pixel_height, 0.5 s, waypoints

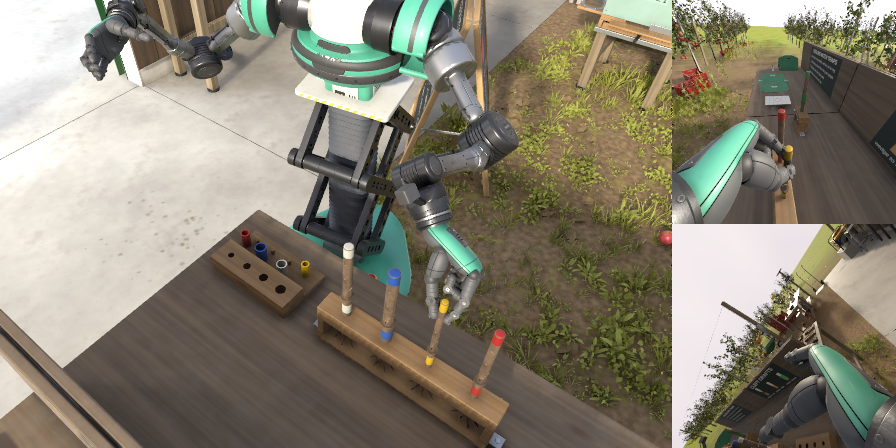R -426 528 973, 66 -4 -75, -74 9 -66, 96, tips 15 -12 123, 21 106 124, 4 106 125, -13 107 122, -28 104 102. L 166 692 464, -26 78 -57, -89 4 46, 0, tips 16 -37 124, 16 -59 125, 6 -45 63, -10 -43 56, -22 -42 50. Base. Camera 953, 0 73 69, 100 0 0

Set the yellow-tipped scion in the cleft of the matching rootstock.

R119048424 L441311261500500500509t500508500i499493500m500500501r500501502l500500501 B500501500
